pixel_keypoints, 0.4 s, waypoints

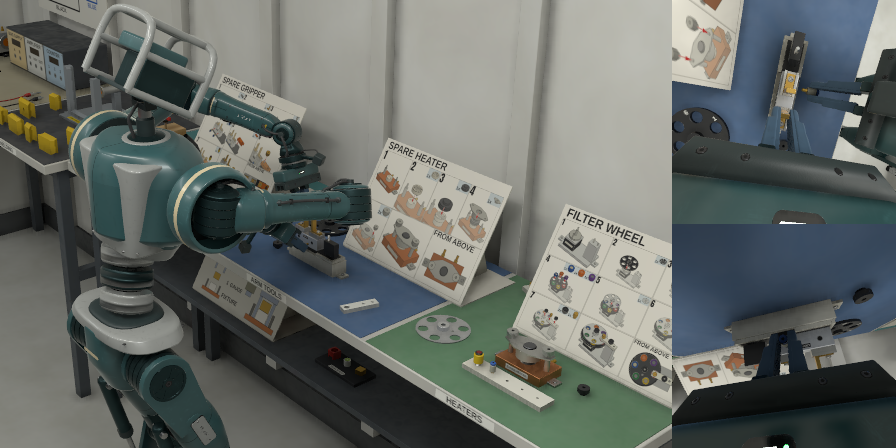R -89 52 2592, 54 45 72, -64 -33 69, 11. L -77 -25 2632, 21 96 16, -77 26 -59, 11. Base. Camera 1193, 1 -91 -42

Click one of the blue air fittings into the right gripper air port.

R437498502468532503463528500 L458417501465488502471485500 B500500500
